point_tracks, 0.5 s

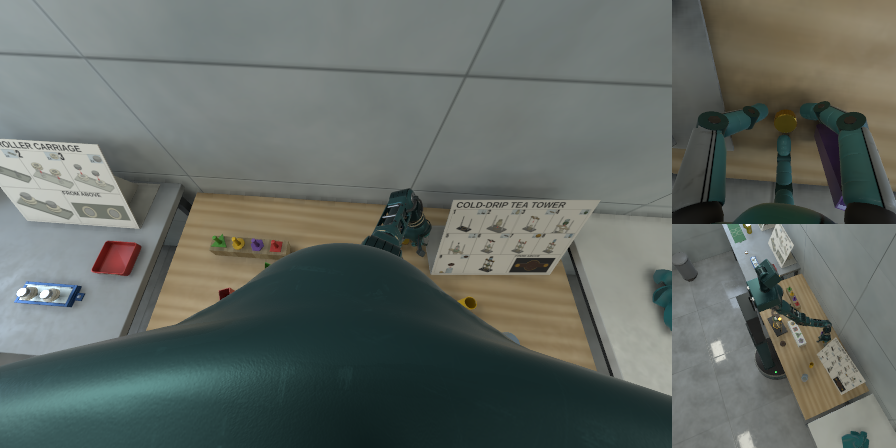R 260 59 929, 0 42 91, -89 -40 19, 44, tips 0 -31 153, 26 15 153, -26 15 152. Base. Camera 883, 0 -43 -90
0: (414.3, 225.6, 0.821)
1: (413.5, 242.6, 0.923)
2: (397.1, 235.4, 0.935)
3: (0.000, -0.031, 0.153)
4: (0.026, 0.015, 0.153)
5: (-0.026, 0.015, 0.152)
base: (0.000, 0.000, 0.000)

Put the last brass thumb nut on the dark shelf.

0: (414.3, 225.8, 0.821)
1: (411.8, 242.1, 0.924)
2: (398.6, 236.4, 0.934)
3: (0.000, -0.023, 0.153)
4: (0.020, 0.011, 0.153)
5: (-0.020, 0.012, 0.153)
